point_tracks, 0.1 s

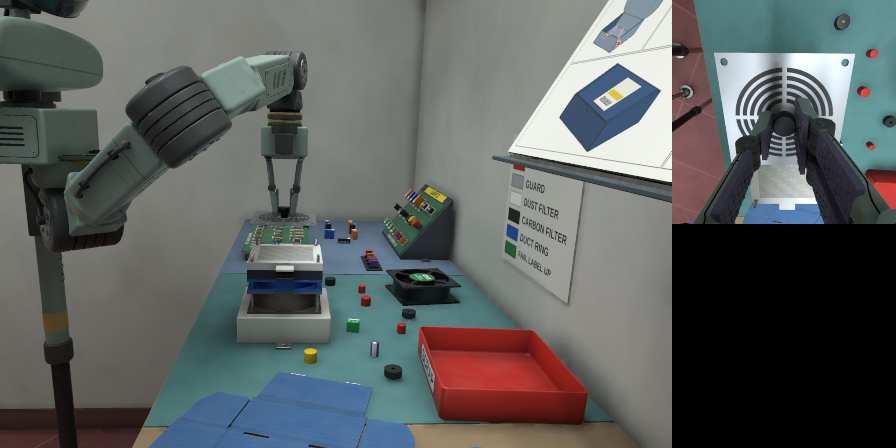R -98 -36 990, -3 98 20, 100 1 8, 20. Base. Camera 366, 3 -98 -21
0: (283.7, 140.2, 0.966)
1: (272.7, 204.1, 0.988)
2: (293.7, 204.4, 0.991)
base: (0.000, 0.000, 0.000)

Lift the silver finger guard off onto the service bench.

0: (282.8, 152.3, 1.012)
1: (274.9, 213.0, 1.036)
2: (289.8, 213.2, 1.038)
